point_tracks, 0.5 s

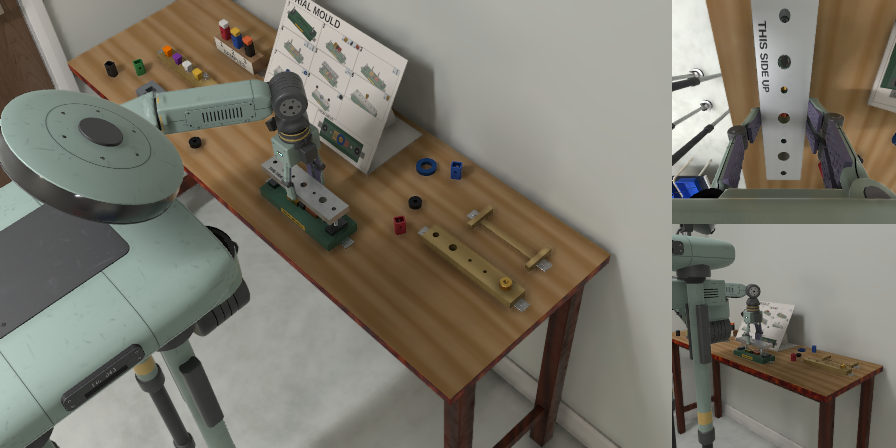R -68 -85 1845, 9 64 76, 75 -55 37, 54. Base. Camera 1437, -9 -64 -76
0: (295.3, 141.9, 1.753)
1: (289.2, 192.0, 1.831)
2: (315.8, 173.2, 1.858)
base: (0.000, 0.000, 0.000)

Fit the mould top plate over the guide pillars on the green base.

0: (295.9, 145.7, 1.760)
1: (291.5, 194.2, 1.839)
2: (314.6, 177.9, 1.863)
